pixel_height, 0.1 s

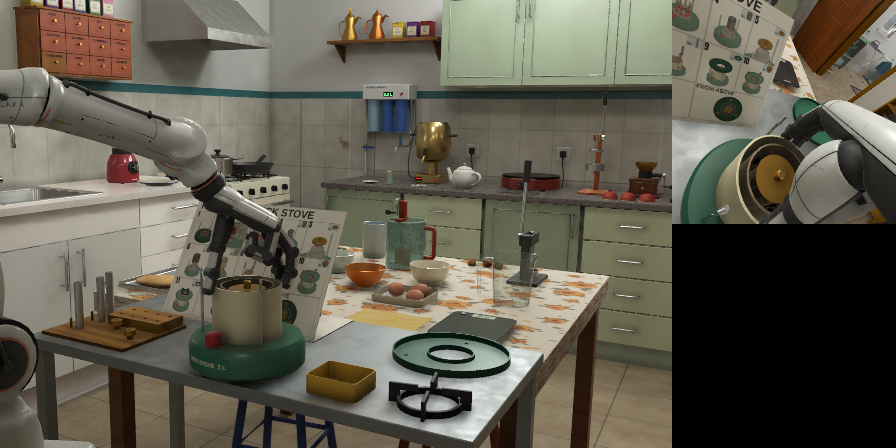R -166 318 1324, 0 100 0, 88 0 47, 128, tips 21 -9 177, 34 141 179, 9 141 178, -14 61 80, -31 60 72. Base. Camera 483, 0 15 99, 100 -1 0

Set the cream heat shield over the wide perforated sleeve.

R246282162500500500485t500516503i499491502m500492500r500500499l501499500 B500500500
